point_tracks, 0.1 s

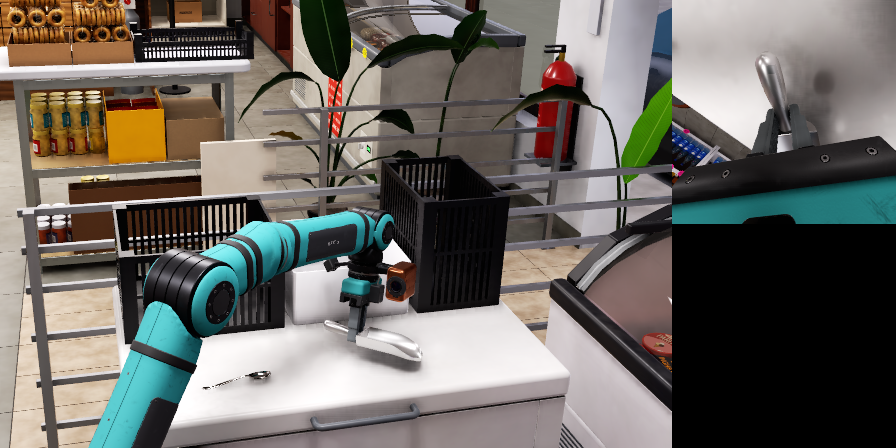R 40 230 1908, -13 98 12, 40 -6 92, 16. Camera 1756, 3 -93 -38
0: (361.9, 277.2, 1.894)
1: (350.8, 335.3, 1.891)
2: (357.4, 332.4, 1.925)

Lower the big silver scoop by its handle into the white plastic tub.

0: (354.8, 247.6, 1.891)
1: (350.1, 305.9, 1.892)
2: (351.8, 304.3, 1.912)
